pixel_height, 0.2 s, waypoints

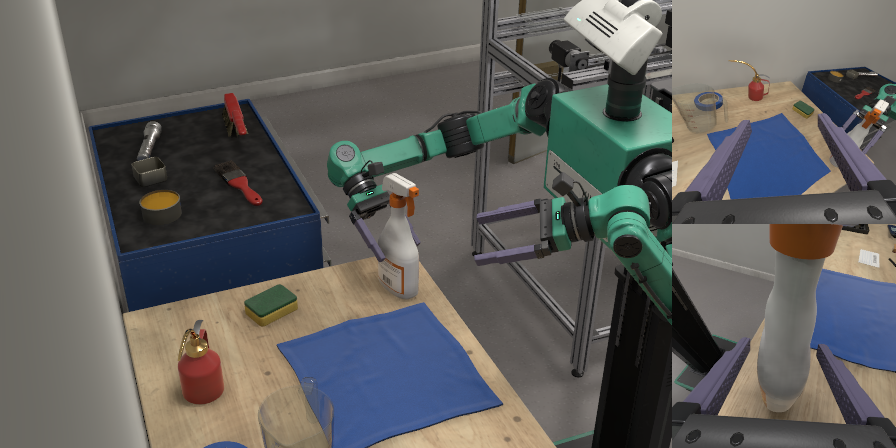R 85 1038 1526, 46 55 -69, -83 0 -56, 80. L 210 816 1219, -91 34 24, 16 -26 95, 80. Camera 1138, -2 54 84, 100 4 0

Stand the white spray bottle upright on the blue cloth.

R398252091500500500500 L483237322500500500500
